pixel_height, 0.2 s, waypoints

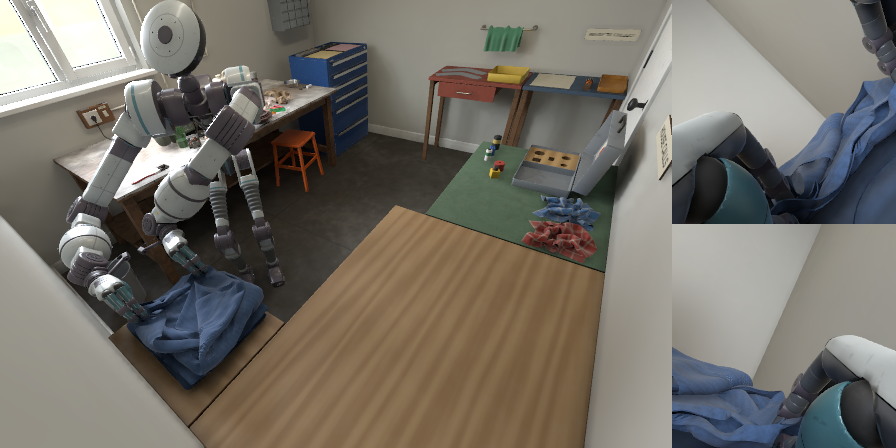R -622 727 535, 63 67 -40, 44 -72 -53, 0, tips 22 53 150, 28 73 155, 6 70 153. L -508 734 697, 61 70 -37, -44 69 58, 3, tips 23 -50 151, 28 -74 154, 5 -73 154. Base. Camera 797, -5 63 77, 100 8 0

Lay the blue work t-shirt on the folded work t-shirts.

R139313068501500501500t503521491i500479491m500493497 L197271060500500500497t503478490i501520492m501509496 B500500500
